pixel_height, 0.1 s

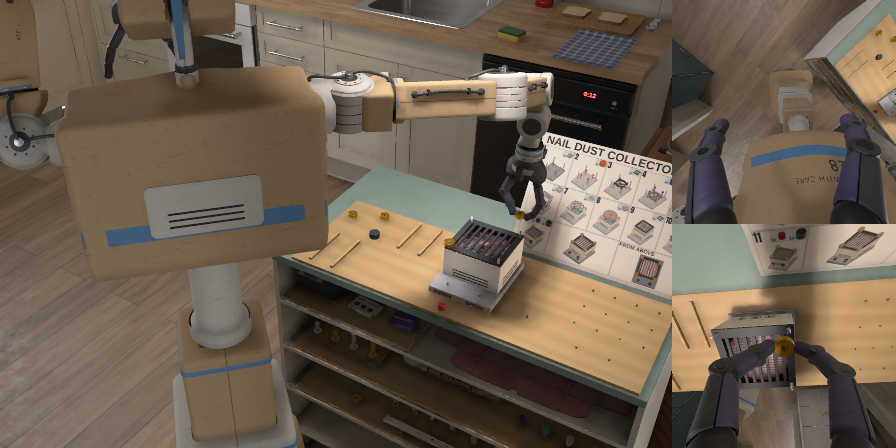R 408 974 1465, -1 100 0, 77 1 -64, 19, tips 0 -18 146, 0 18 146. L -392 589 1430, 0 100 0, 98 0 22, 126, tips 0 75 146, 0 -74 147. Base. Camera 1148, -1 56 83, 100 2 0

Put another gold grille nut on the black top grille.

R522214169500496499485t500509497i500488496 L145067559 B500500500
